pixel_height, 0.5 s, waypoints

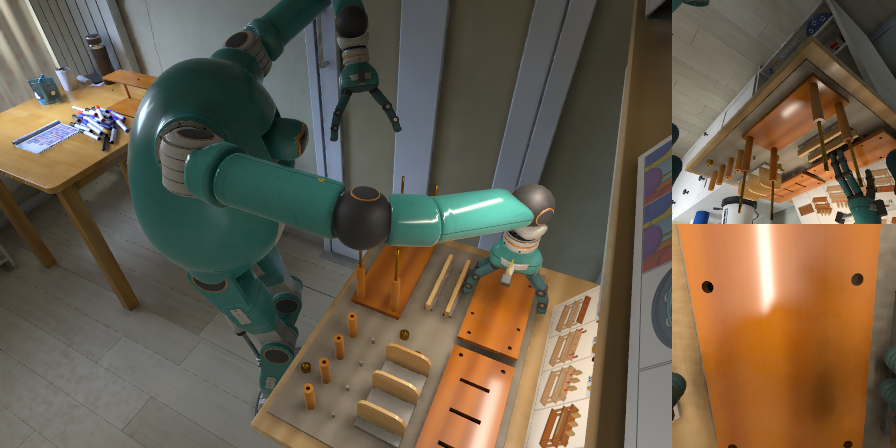R 307 705 566, 1 100 0, -88 1 47, 125, tips 0 -72 145, 12 71 147, -12 70 147. L 44 503 900, 10 87 -49, 99 -3 16, 126, tips 0 75 145, 12 -74 147, -12 -74 147. Base. Camera 753, -3 66 75, 100 5 0

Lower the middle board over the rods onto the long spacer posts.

R502298037500502500491t500507501i500496500m500496500 L364129250500500500500 B500500500
